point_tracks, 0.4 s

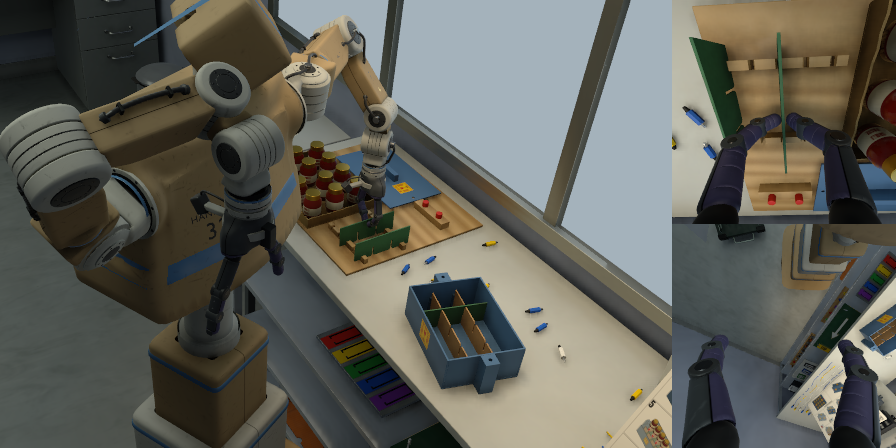R -123 97 1051, -7 80 60, 53 -48 70, 126, tips 0 -74 146, 0 74 147. L 82 -10 1969, -7 80 59, -53 -53 66, 5, tips 0 11 146, 0 -11 147. Base. Camera 1222, 7 -80 -59
0: (246.9, 223.8, 0.980)
1: (212.7, 323.1, 1.000)
2: (277.1, 265.9, 1.103)
3: (0.000, -0.074, 0.146)
4: (0.000, 0.074, 0.147)
10: (371.2, 180.4, 1.897)
11: (364.0, 216.5, 1.977)
12: (369.4, 221.6, 1.960)
13: (0.000, 0.011, 0.146)
14: (0.000, -0.011, 0.147)
base: (0.000, 0.000, 0.000)

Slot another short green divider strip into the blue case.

0: (246.6, 223.9, 0.980)
1: (212.5, 323.2, 1.000)
2: (276.9, 266.0, 1.103)
10: (371.1, 180.4, 1.897)
11: (364.5, 217.0, 1.975)
12: (368.8, 221.1, 1.962)
13: (0.000, 0.005, 0.144)
14: (0.000, -0.003, 0.144)
